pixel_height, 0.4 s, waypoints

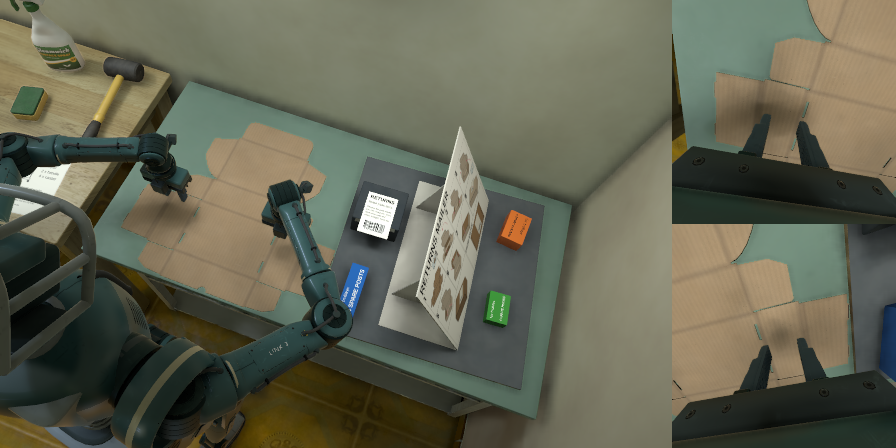R -68 1176 532, 0 100 -1, 94 0 -35, 37. L -372 1177 649, 0 100 1, 94 0 -34, 37. Base. Camera 1262, 4 90 43, 100 -5 0

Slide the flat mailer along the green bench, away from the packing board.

R287238065500499500477 L176197064500499500477 B500500500
